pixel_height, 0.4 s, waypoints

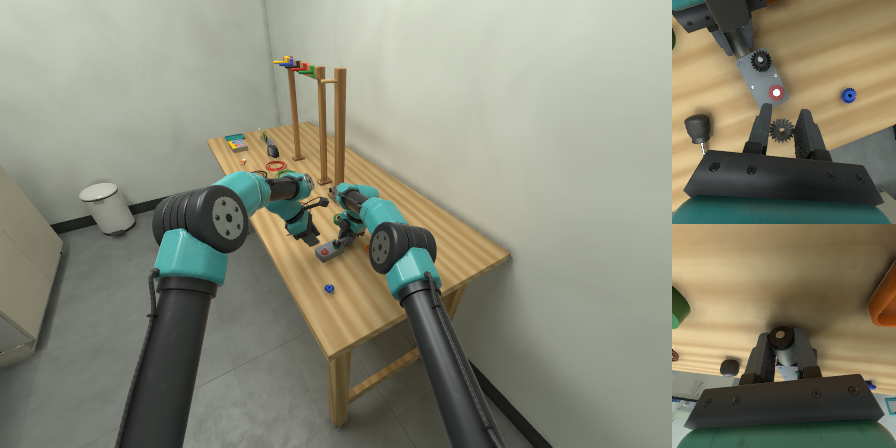R 37 691 793, -31 95 -2, 58 17 -80, 26. L -75 607 700, 50 87 1, 1 1 -100, 30. Camera 714, 0 62 79, 100 0 0

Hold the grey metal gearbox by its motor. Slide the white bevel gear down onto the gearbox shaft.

R345238023500500500474 L322235105500449500470
